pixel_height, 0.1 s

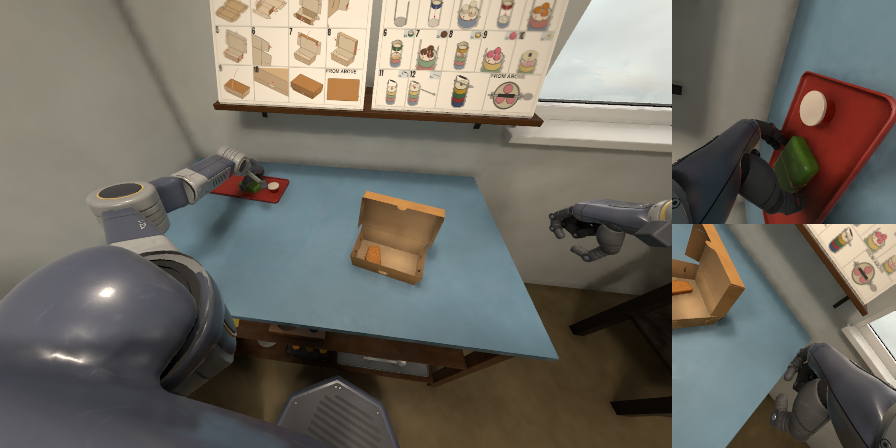R 459 362 268, 8 100 2, -18 0 98, 10, tips 17 29 106, 18 65 108, 6 43 74, -10 40 66, -21 39 59. L -335 546 707, -45 87 21, -42 0 -91, 72, tips 15 -3 125, 24 -90 125, 6 -90 126, -10 -40 66, -22 -39 59. Base. Head 27 48. Camera 574, 0 74 67, 100 0 0

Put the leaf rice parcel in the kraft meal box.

R564244212500500500499t501501500i500499499m500500500r500500500l500500500 L250182027500500500496t500497500i500504500m500504500r500500500l500500500 B500500500 E499500
